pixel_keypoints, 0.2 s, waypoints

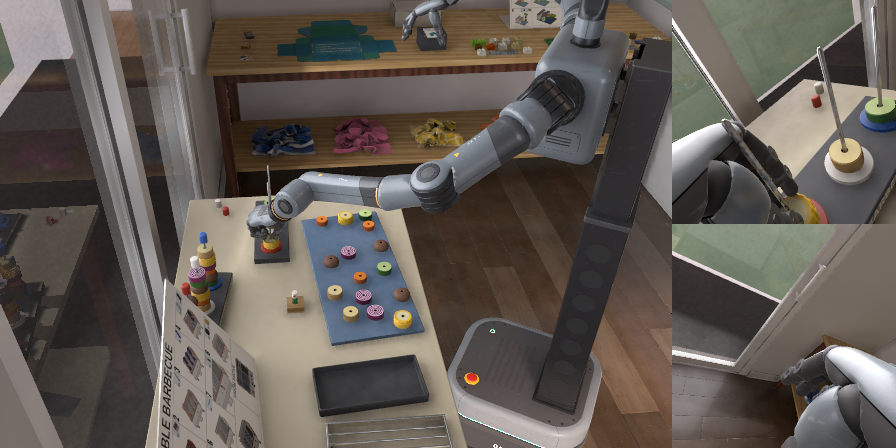R 267 -567 1976, 0 80 60, -89 -27 37, 96, tips 17 -13 122, 29 106 123, 6 107 125, -18 107 121. L -179 26 1739, 7 63 77, 94 22 -27, 12, tips 17 -32 123, 25 -62 125, 6 -60 124, -13 -40 67. Base. Camera 1121, -1 -80 -60

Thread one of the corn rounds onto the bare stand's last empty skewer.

R587164501602228500566219501 L427481508441526507427521509t499504501i500500500m500484506r500500500 B500500500
